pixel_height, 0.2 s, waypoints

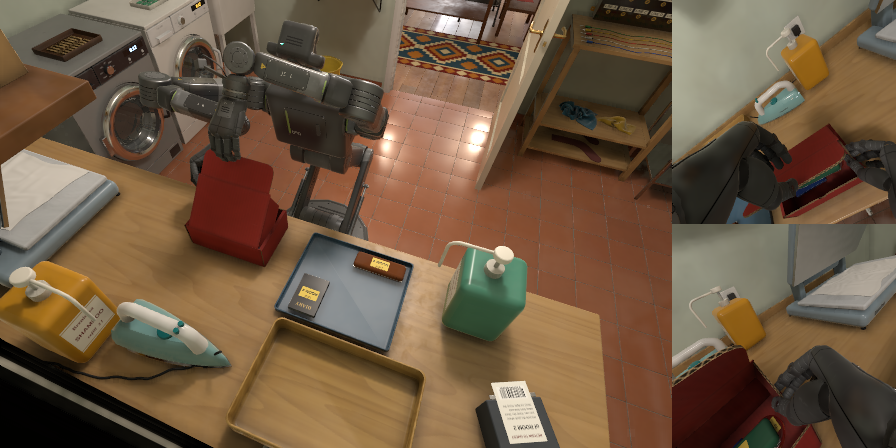R -352 772 757, 16 55 -82, -98 0 -19, 2, tips 15 37 125, 22 56 126, 4 52 125, -12 49 121, -28 49 109. L -259 623 744, -1 100 4, 33 -3 94, 20, tips 15 -29 124, 21 -64 125, 4 -64 125, -12 -65 122, -28 -67 109. Base. Camera 897, 2 77 63, 100 -3 0

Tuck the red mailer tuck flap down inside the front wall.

R206187123501499500498t501510497i498490497m500499499r500500500l501500500 L222148272500503498499t500500500i500500500m500500500r500501500l500500500 B500500500
